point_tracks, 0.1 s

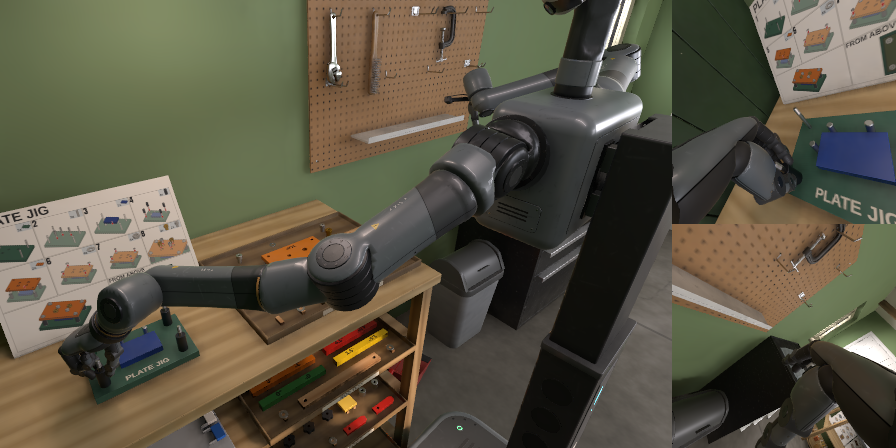R 480 -341 1405, 29 72 64, 28 -70 66, 96, tips 17 -13 122, 29 106 123, 6 107 125, -18 107 121. L -443 273 784, -5 87 48, 99 11 -9, 11, tips 17 -32 123, 25 -59 125, 6 -60 125, -14 -43 56. Base. Camera 687, 1 -87 -49
0: (474.3, 89.5, 1.329)
1: (476.1, 131.6, 1.366)
2: (477.8, 113.2, 1.443)
3: (0.017, -0.013, 0.122)
4: (0.029, 0.106, 0.123)
5: (0.006, 0.107, 0.125)
6: (-0.018, 0.107, 0.121)
10: (85.0, 319.2, 0.727)
11: (107.9, 368.8, 0.783)
12: (92.5, 366.5, 0.786)
13: (0.017, -0.032, 0.123)
14: (0.025, -0.059, 0.125)
15: (0.006, -0.060, 0.125)
16: (-0.014, -0.043, 0.056)
base: (0.000, 0.000, 0.000)

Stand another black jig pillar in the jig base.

0: (474.4, 89.5, 1.328)
1: (476.1, 131.6, 1.366)
2: (477.9, 113.1, 1.443)
4: (0.029, 0.106, 0.124)
10: (85.1, 319.6, 0.726)
11: (105.2, 368.9, 0.783)
12: (95.3, 367.4, 0.785)
13: (0.017, -0.032, 0.122)
14: (0.025, -0.058, 0.124)
15: (0.006, -0.059, 0.124)
16: (-0.013, -0.043, 0.057)
